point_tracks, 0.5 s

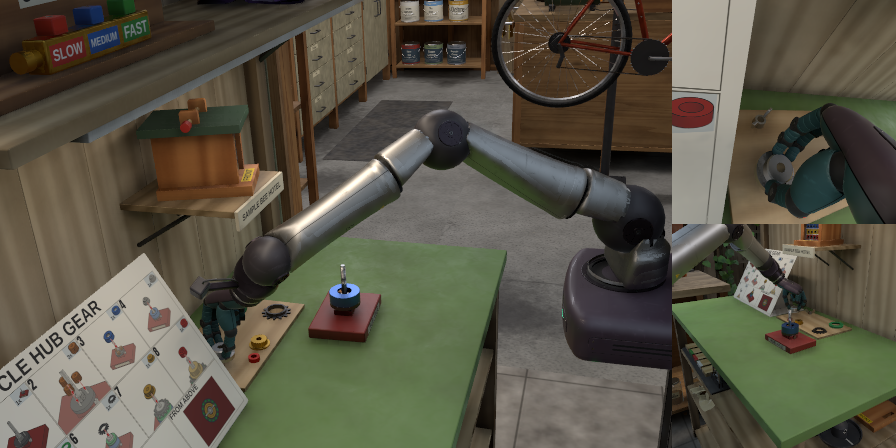R -203 213 1322, -9 93 36, -58 -34 74, 26, tips 15 25 124, 23 65 125, 6 67 125, -9 41 57, -21 41 52. Base. Camera 770, -7 -91 -40
0: (221.5, 283.0, 1.279)
1: (225.1, 350.9, 1.305)
2: (212.8, 338.7, 1.339)
3: (0.015, 0.025, 0.124)
4: (0.023, 0.065, 0.125)
5: (0.006, 0.067, 0.125)
6: (-0.009, 0.041, 0.057)
7: (-0.021, 0.041, 0.052)
base: (0.000, 0.000, 0.000)

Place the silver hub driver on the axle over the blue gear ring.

0: (277.0, 235.1, 1.276)
1: (276.6, 302.2, 1.308)
2: (267.3, 294.4, 1.332)
3: (0.017, 0.041, 0.120)
4: (0.022, 0.057, 0.123)
5: (0.006, 0.063, 0.124)
6: (-0.010, 0.044, 0.055)
7: (-0.021, 0.042, 0.051)
